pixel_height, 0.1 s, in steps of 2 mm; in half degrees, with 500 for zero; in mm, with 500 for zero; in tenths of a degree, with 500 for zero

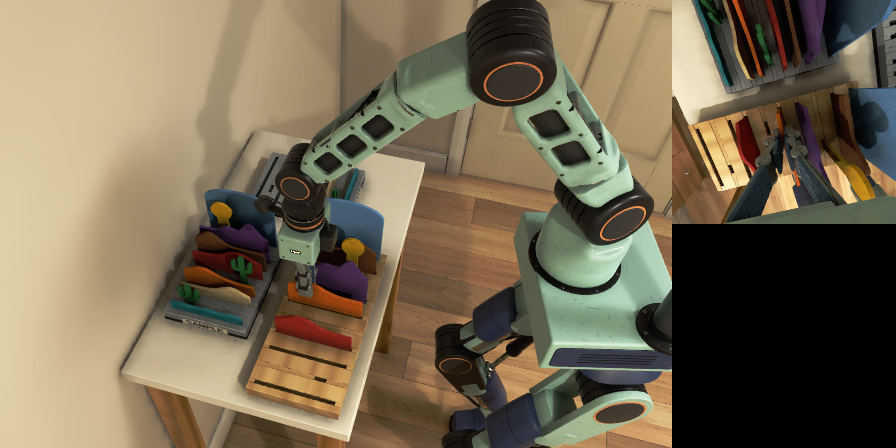R -48 934 664, -1 100 0, 28 0 96, 5. Base. Camera 1823, 0 76 65, 100 0 0

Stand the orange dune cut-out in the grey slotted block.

R306279451500500500495
